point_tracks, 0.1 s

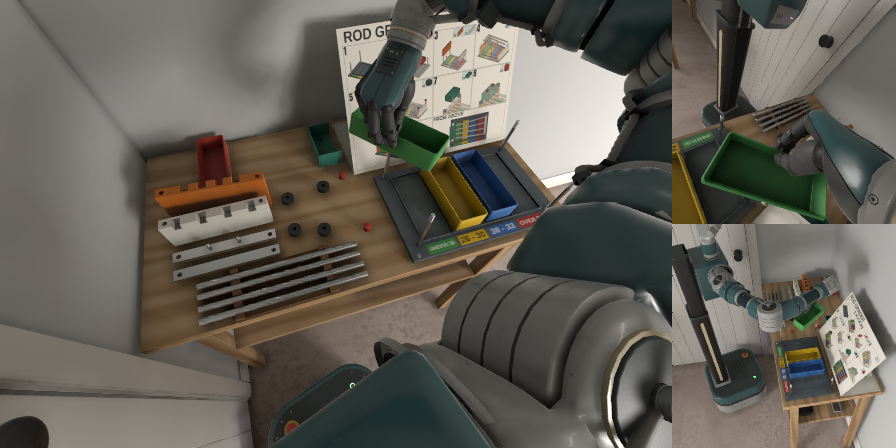R 94 -151 516, 12 59 80, -64 66 -39, 0, tips 15 39 125, 24 51 126, 7 54 125, -10 43 56, -22 42 51. Base. Head -32 59. Camera 562, 0 -52 -86
0: (391.8, 66.8, 0.420)
1: (392.4, 133.3, 0.520)
2: (385.9, 139.6, 0.512)
3: (0.015, 0.039, 0.125)
4: (0.024, 0.051, 0.126)
5: (0.007, 0.054, 0.125)
6: (-0.010, 0.043, 0.056)
7: (-0.022, 0.042, 0.051)
base: (0.000, 0.000, 0.000)
head: (-0.559, 1.022)

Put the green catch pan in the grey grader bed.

0: (411.3, 71.3, 0.419)
1: (408.0, 138.5, 0.517)
2: (400.1, 143.9, 0.510)
3: (0.018, 0.058, 0.118)
4: (0.021, 0.042, 0.122)
5: (0.006, 0.046, 0.121)
6: (-0.011, 0.042, 0.056)
